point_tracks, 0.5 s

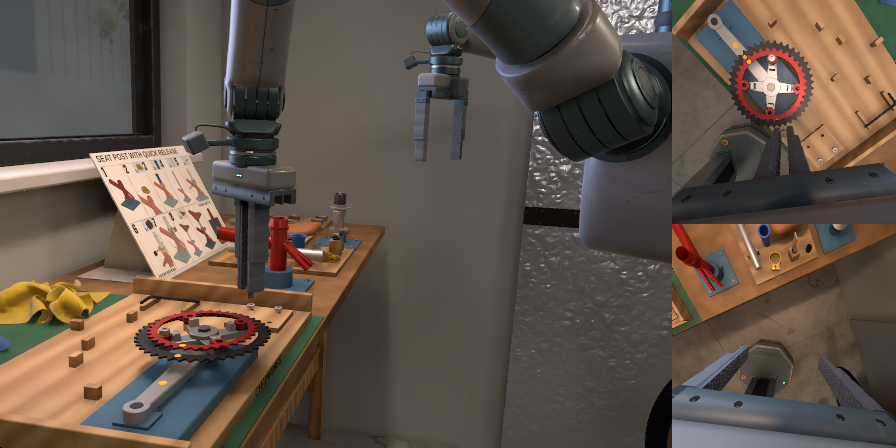R 222 -149 1243, -4 98 18, 68 -11 73, 128. L -120 81 816, -4 98 18, -72 -16 68, 11. Camera 1158, 4 -98 -18
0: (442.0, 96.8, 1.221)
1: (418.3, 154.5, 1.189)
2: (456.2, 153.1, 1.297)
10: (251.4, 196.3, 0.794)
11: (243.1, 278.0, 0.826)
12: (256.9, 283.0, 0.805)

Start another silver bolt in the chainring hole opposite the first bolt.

0: (442.1, 96.8, 1.222)
1: (418.3, 154.5, 1.190)
2: (456.2, 153.1, 1.297)
10: (241.1, 209.3, 0.756)
11: (232.2, 297.2, 0.777)
12: (247.3, 297.5, 0.778)
